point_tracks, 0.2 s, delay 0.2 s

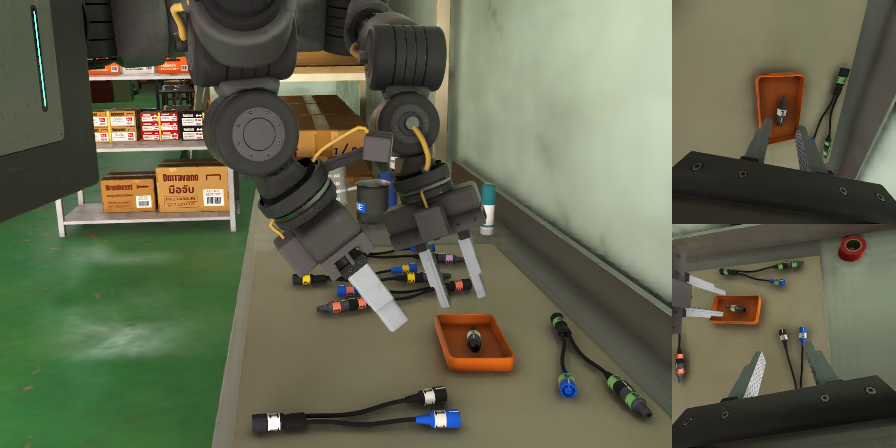R 44 76 672, 57 74 35, 25 25 -93, 55. L 150 80 835, 34 93 11, 91 -30 -29, 34. Camera 367, -1 -97 -26
0: (307.9, 207.8, 0.630)
1: (368.7, 288.6, 0.707)
2: (393.3, 316.3, 0.637)
10: (427.2, 196.1, 0.822)
11: (482.0, 284.1, 0.827)
12: (438.9, 296.4, 0.843)

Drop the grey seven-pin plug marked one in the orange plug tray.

0: (307.7, 207.7, 0.630)
1: (368.6, 288.8, 0.707)
2: (393.0, 316.3, 0.637)
10: (398.7, 144.9, 0.816)
11: (462.6, 231.4, 0.818)
12: (402.6, 249.8, 0.839)
